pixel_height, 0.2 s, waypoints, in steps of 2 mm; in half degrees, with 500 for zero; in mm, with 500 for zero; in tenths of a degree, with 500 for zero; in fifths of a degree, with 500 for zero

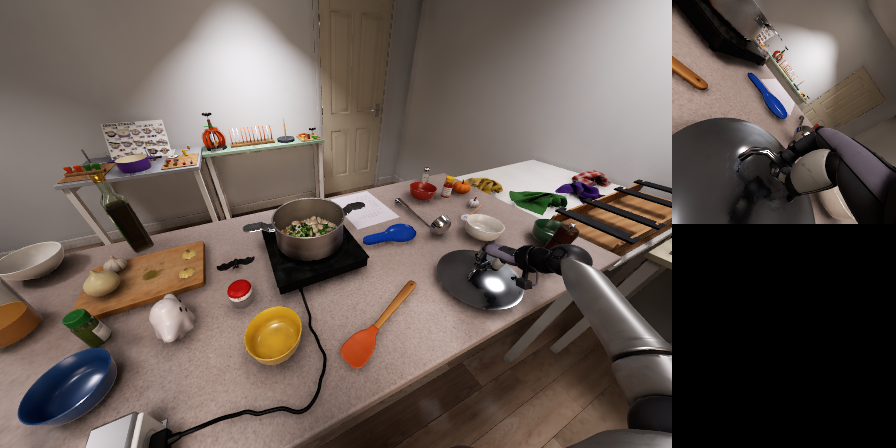R 423 487 462, -10 97 23, -40 -25 88, 0, tips 13 38 102, 18 42 105, 6 41 102, -10 43 100. Base. Head -24 35. Camera 1466, 0 58 81, 100 0 0

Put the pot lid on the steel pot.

R485256511500500500501t505531479i498475484m498493496r500498499 B500500500
